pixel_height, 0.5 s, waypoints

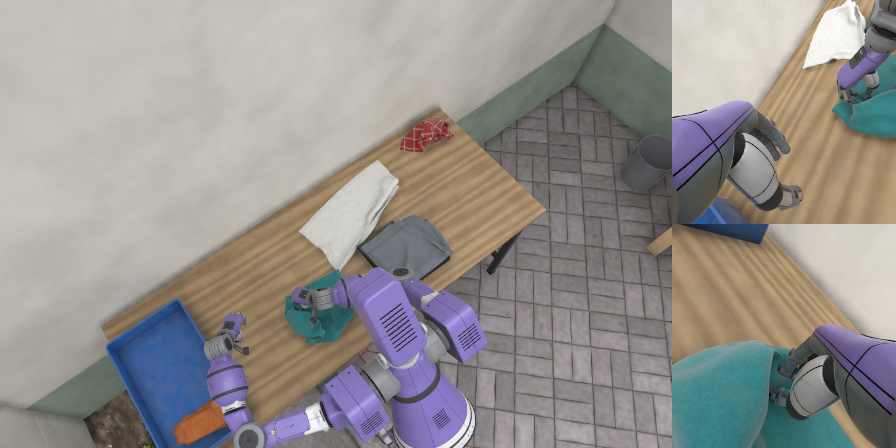R -226 1960 579, 0 100 0, -88 0 47, 1, tips 18 43 122, 23 59 125, 4 58 125, -13 53 122. L -419 1779 433, 0 100 -1, -5 -1 -100, 41, tips 15 -19 124, 21 -75 126, 4 -75 125, -12 -75 122. Base. Camera 1983, -4 90 43, 100 5 0

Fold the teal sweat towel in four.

R301303038500500500499t502531483i497477490m500487494r500499500 L240330204t500500500i500500500m500500500r500500500 B500500500
